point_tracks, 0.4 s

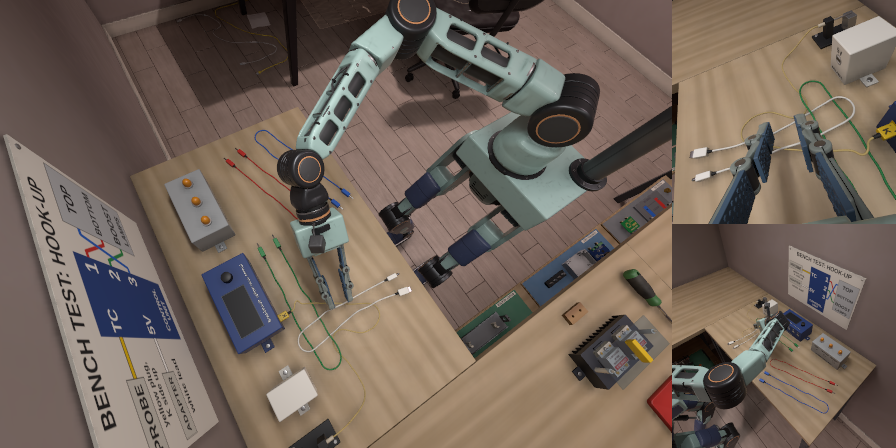R 4 151 641, 24 89 38, -92 33 -20, 29. Camera 744, 7 -37 -93
0: (322.5, 245.1, 0.595)
1: (347.4, 289.1, 0.646)
2: (326.3, 297.9, 0.636)

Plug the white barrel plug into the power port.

0: (316.9, 251.1, 0.589)
1: (351.1, 284.9, 0.651)
2: (333.8, 299.7, 0.637)
